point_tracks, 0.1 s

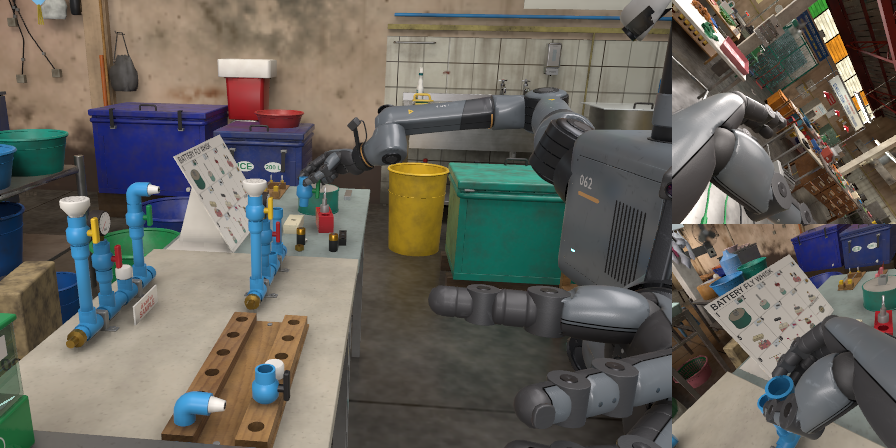R -69 -105 1380, -81 58 -2, -23 -29 93, 23, tips 18 27 123, 25 65 125, 6 68 124, -14 43 56. L 72 61 273, -99 -6 -13, -10 -30 95, 96, tips 17 13 122, 29 -106 123, 6 -107 125, -18 -107 121. Base. Camera 479, 2 -96 -29
0: (346.9, 149.5, 1.383)
1: (307.6, 180.7, 1.361)
2: (304.2, 176.8, 1.400)
3: (0.018, 0.027, 0.123)
4: (0.025, 0.065, 0.125)
5: (0.006, 0.068, 0.124)
6: (-0.014, 0.043, 0.056)
10: (719.2, 360.9, 0.288)
11: (451.5, 301.4, 0.328)
12: (542.6, 432.5, 0.218)
13: (0.017, 0.013, 0.122)
14: (0.029, -0.106, 0.123)
15: (0.006, -0.107, 0.125)
16: (-0.018, -0.107, 0.121)
base: (0.000, 0.000, 0.000)

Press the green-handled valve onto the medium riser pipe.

0: (347.1, 145.4, 1.406)
1: (307.9, 175.3, 1.391)
2: (305.7, 172.9, 1.416)
3: (0.021, 0.052, 0.114)
4: (0.024, 0.049, 0.120)
5: (0.006, 0.054, 0.118)
6: (-0.013, 0.043, 0.056)
10: (719.4, 361.1, 0.288)
11: (451.5, 301.6, 0.328)
12: (542.9, 433.0, 0.217)
14: (0.029, -0.106, 0.124)
